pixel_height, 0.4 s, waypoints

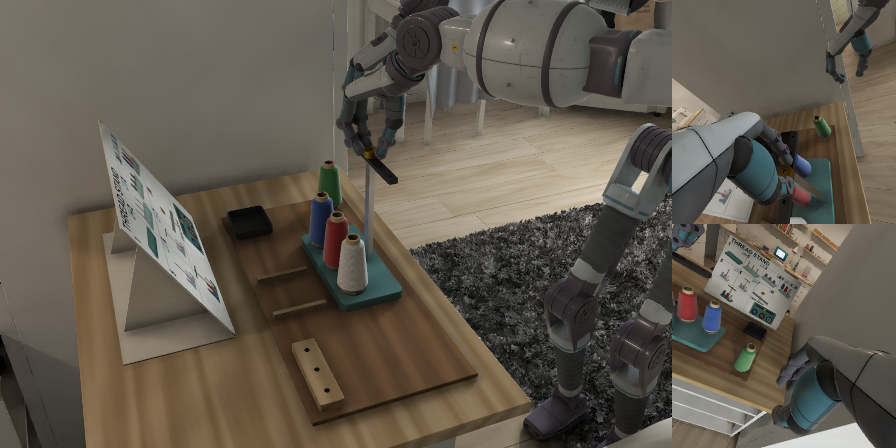R 82 606 1444, 0 100 -1, -98 -1 -22, 31, tips 22 32 153, 33 84 155, 9 84 154. L 63 535 1084, -1 100 -1, 78 0 -62, 17, tips 21 -40 153, 33 -77 154, 9 -78 154. Camera 807, 0 54 84, 100 0 0

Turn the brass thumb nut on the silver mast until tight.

R372102202500498500499t499500500i500500500m500500500 L370146270500561499486t501491498i499503499m500503499
